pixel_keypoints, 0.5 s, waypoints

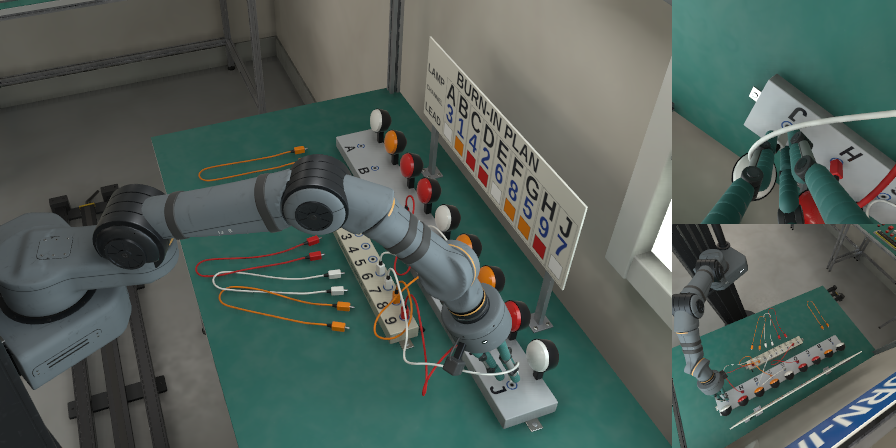R 300 257 1285, 44 63 63, -89 40 22, 17. Base. Camera 1945, -2 -73 -68

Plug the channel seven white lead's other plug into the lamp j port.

R647669508676718508661727507
